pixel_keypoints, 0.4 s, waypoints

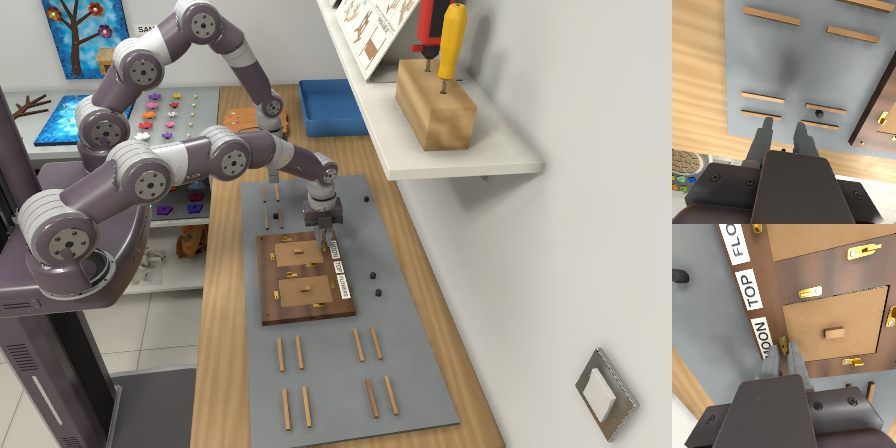R -32 43 1326, 1 77 64, -99 12 -12, 15. L -181 -141 1450, -2 78 63, 16 62 -77, 32. Base. Camera 1709, 3 -78 -62

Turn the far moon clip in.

R486472503490525502483526503 L434370500 B500500500
